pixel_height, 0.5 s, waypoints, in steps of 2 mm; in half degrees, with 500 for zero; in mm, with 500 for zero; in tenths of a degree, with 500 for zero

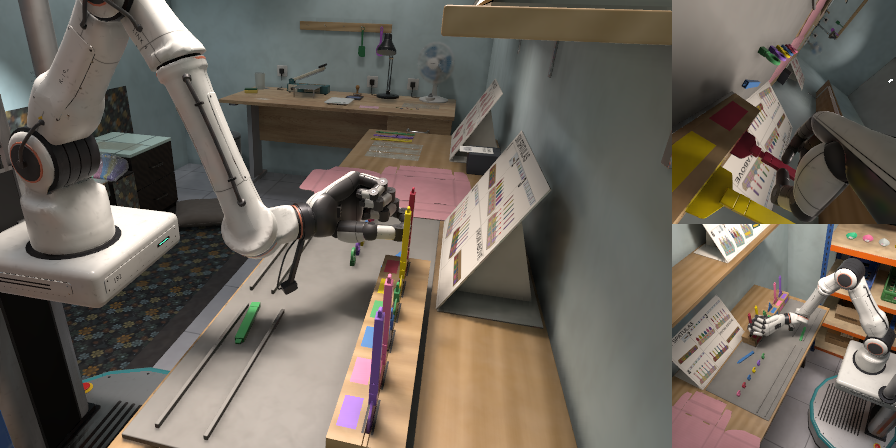R 150 350 775, 98 0 -19, 19 -3 98, 2, tips 25 50 154, 26 81 156, 9 64 89, -15 61 79, -31 60 72. Base. Camera 1315, 1 42 91, 100 -3 0

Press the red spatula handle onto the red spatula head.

R411226479500499500498t503515492i503486492m500500500r500500500l501499501 B500500500
